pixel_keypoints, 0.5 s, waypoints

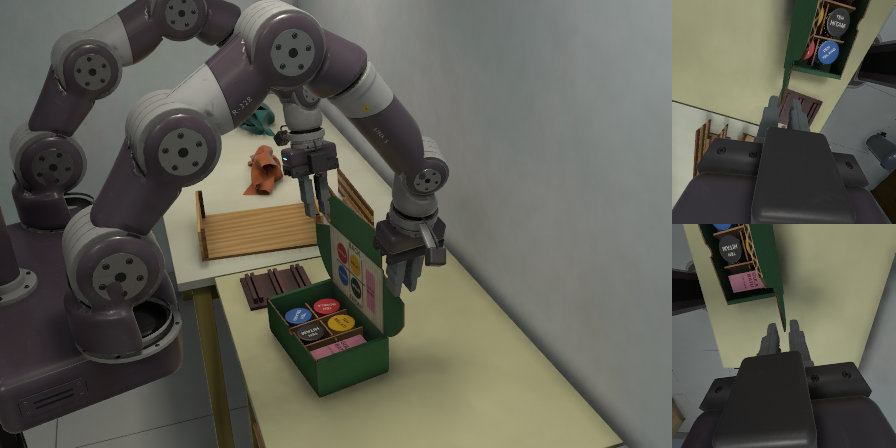R 103 93 1116, -6 77 63, 89 -25 39, 18. L -37 -29 1358, 13 95 29, -89 24 -39, 18. Base. Camera 821, -4 -88 -47

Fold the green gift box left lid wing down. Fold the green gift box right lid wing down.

R570525516552614516570605514 L473409506475503507490496506 B500500500
